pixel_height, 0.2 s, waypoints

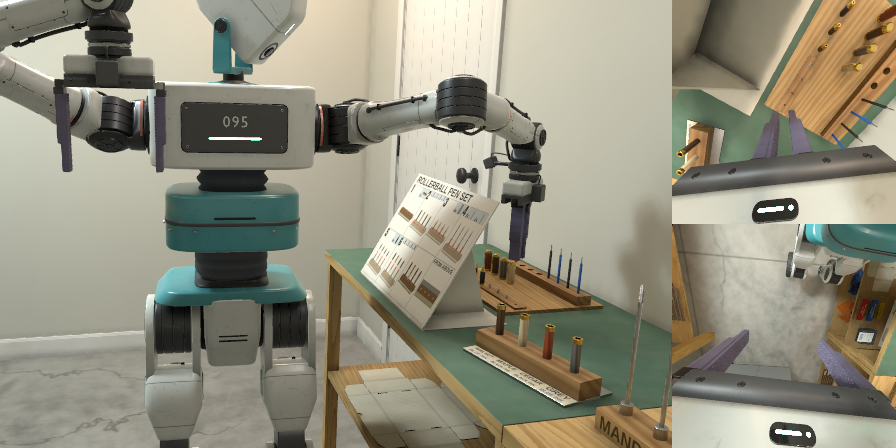R -347 135 1039, 0 100 0, 98 0 20, 128. L 413 355 1415, 0 100 0, 57 0 82, 18. Base. Camera 486, 1 21 98, 100 -3 0

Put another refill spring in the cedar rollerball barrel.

R113163351500500500500 L510259108501501500500 B500500500
